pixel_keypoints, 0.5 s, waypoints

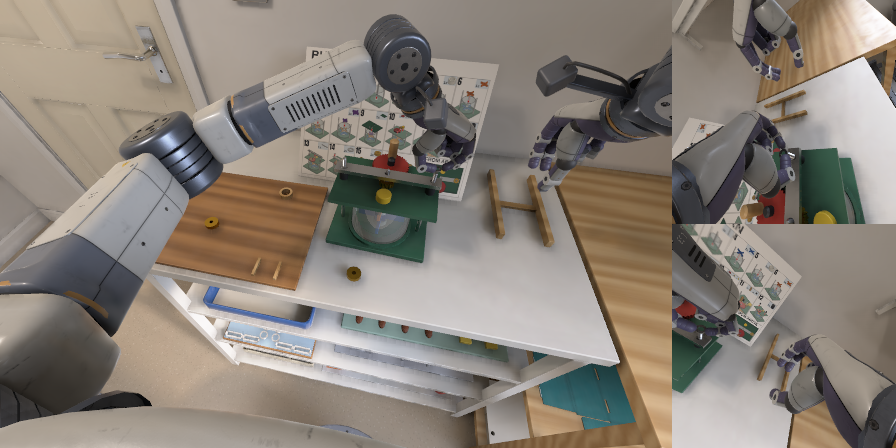R 317 -79 452, 0 64 77, 28 -74 61, 36, tips 15 22 124, 23 72 126, 6 72 125, -10 41 66, -21 39 59. L 180 -93 524, 0 63 77, -98 15 -12, 4, tips 17 -33 106, 18 -59 107, 6 -45 63, -10 -42 56, -22 -42 51. Base. Head 12 51. Camera 531, 0 -64 -77

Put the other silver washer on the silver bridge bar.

R758308500707440497702404503t500500500i500500500m500500500r500500500l500500499 L620332509594426508604424507t501494497i501506497m500500500r500500501l501500500 B500500500
